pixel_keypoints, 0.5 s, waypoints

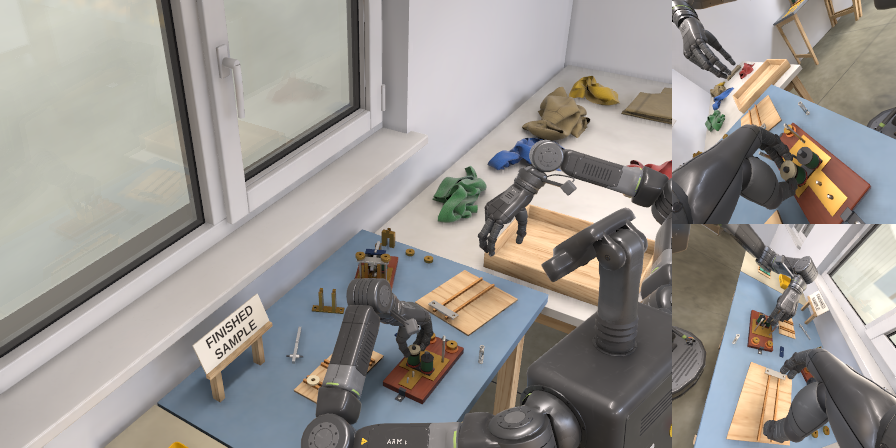R 389 46 1700, 3 84 54, -89 27 -36, 69, tips 15 5 125, 24 88 125, 6 89 125, -10 40 66, -22 39 59. L 168 268 1594, 6 83 56, -78 39 -49, 20, tips 15 -28 124, 24 -64 125, 7 -63 126, -10 -43 56, -22 -42 51. Base. Camera 1167, -4 -84 -54

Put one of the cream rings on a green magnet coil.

R671462500683519501649537499t500500500i500500500m500500500r500500500l501500499 L576620501572688503581679498t500497499i499501500m500502499r500500500l500500500
